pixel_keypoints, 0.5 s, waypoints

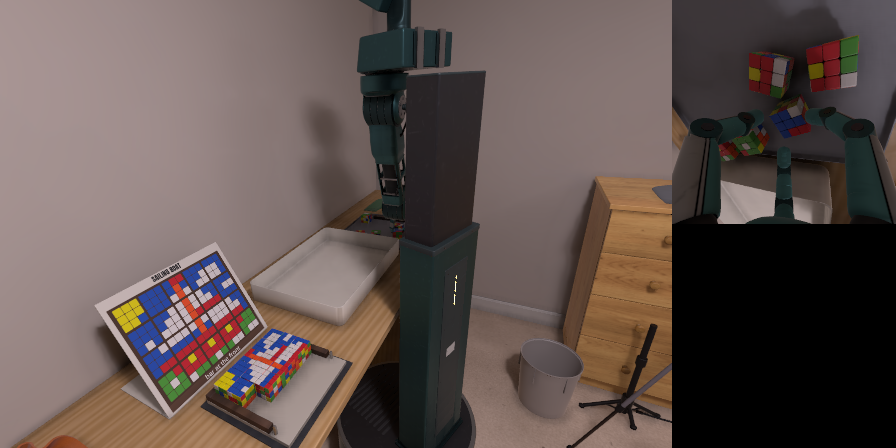R 275 11 1518, -18 87 45, 38 49 -78, 56, tips 0 -36 152, 32 19 153, -31 18 152. Base. Camera 1443, -7 -92 -38

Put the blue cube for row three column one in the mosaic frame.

R566474507556505503563515510t500506500i494496499m504498500 B500500500
